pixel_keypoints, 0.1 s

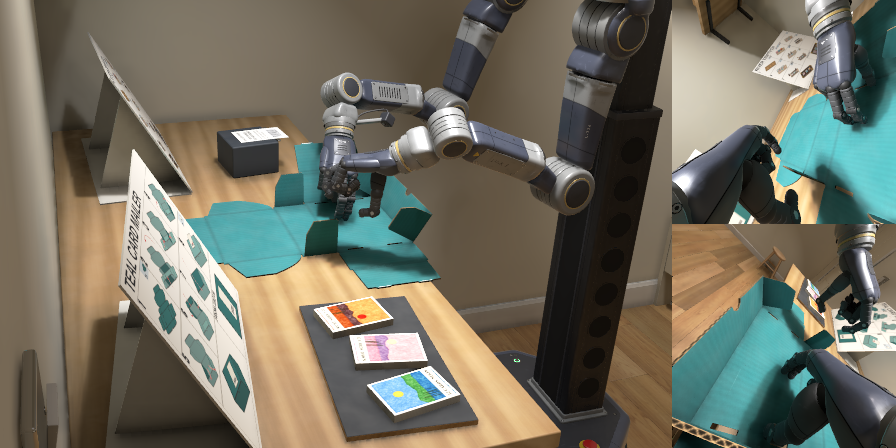R 7 -38 1692, -17 91 39, 14 41 -90, 73, tips 14 2 124, 23 90 125, 6 90 125, -10 41 65, -21 40 58. L 15 -31 1494, -42 86 28, 84 48 -23, 35, tips 15 -12 111, 16 -81 112, 6 -43 74, -10 -40 66, -22 -39 59. Base. Camera 1544, 3 -90 -43

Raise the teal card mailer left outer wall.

R513399504500467503506494507t502501501i501500500m500500500l500500499 L558390493540489494516469489t500500500i500500500m500500500r500500500l500500500
